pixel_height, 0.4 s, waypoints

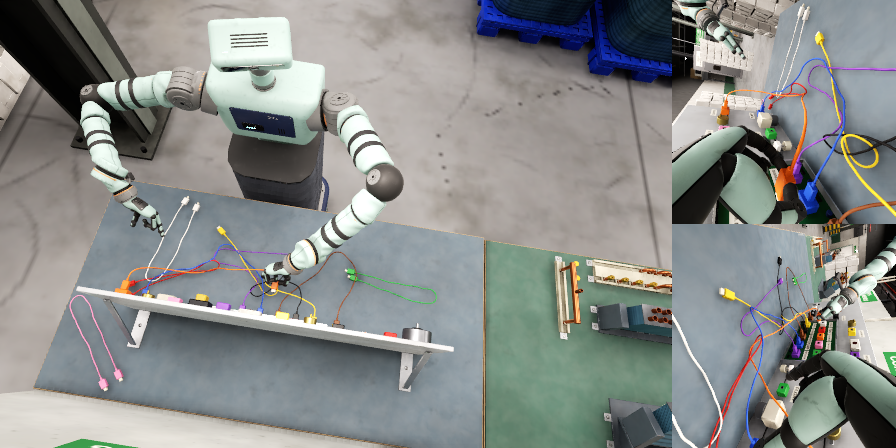R -519 1120 391, -18 82 -54, 95 1 -31, 60, tips 13 -10 103, 13 88 104, 5 37 62. L -119 1147 227, -8 86 -50, 99 0 -15, 7, tips 15 -26 90, 16 -52 92, 6 -38 52. Base. Camera 1290, 6 93 35, 100 -6 0

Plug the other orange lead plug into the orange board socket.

R178241170484497504499t500501500i500502499m500500500 L277301136500500500493t502486494i502514491m500500500 B500500500
